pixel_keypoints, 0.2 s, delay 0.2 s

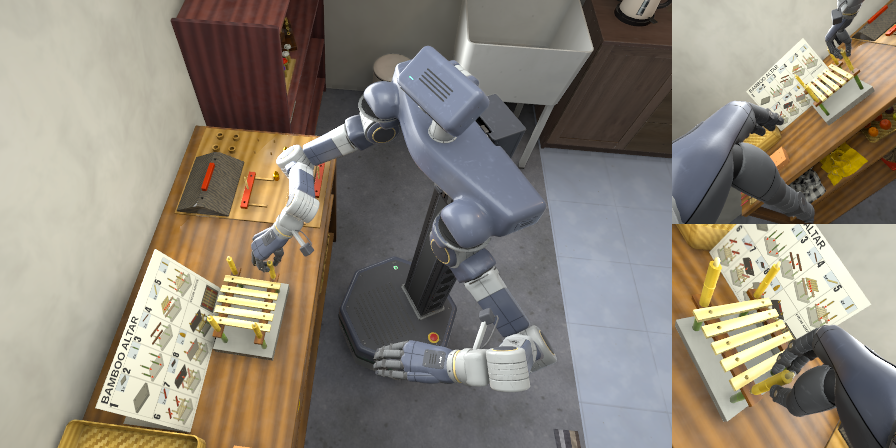R -185 114 1289, -1 53 85, -92 33 -21, 9, tips 15 35 124, 24 61 125, 6 58 125, -10 43 56, -22 42 51. L 149 296 969, -23 46 86, 94 34 7, 96, tips 15 12 123, 21 -106 124, 4 -106 125, -13 -107 122, -28 -104 102. Base. Camera 1374, 0 -53 -85

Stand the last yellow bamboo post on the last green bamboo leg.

R429525495440554496428560495t500499500i500503500m500503500r500500501l500500501 L591686500
